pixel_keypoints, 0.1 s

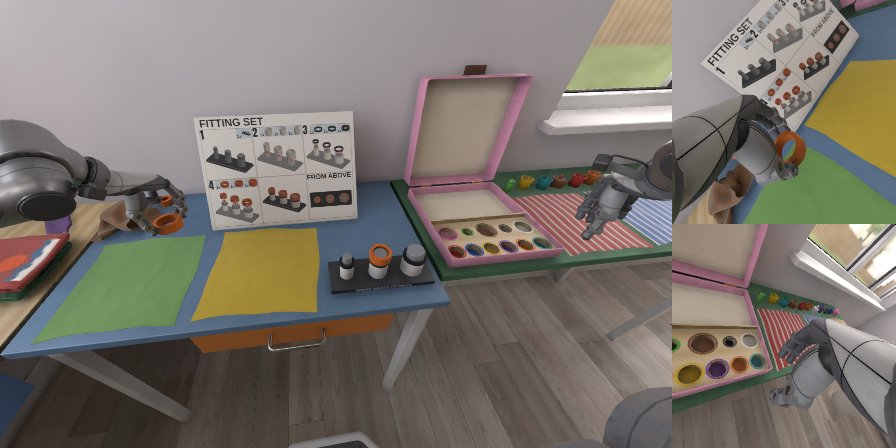R 520 -1 513, 0 75 67, 60 -53 59, 50, tips 13 17 134, 25 84 135, 7 84 135, -11 44 71. L -378 -7 552, -1 74 67, -35 63 -69, 48, tips 13 -19 134, 27 -82 135, 7 -83 135, -11 -46 60. Base. Head -8 42. Camera 1250, 0 -74 -67

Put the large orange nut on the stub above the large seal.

R794422500748513496748484503t500499500m501500500r500500500 L323426479339509489357486473t505455484i497525494m499524492r500500500 B500500500 E501500
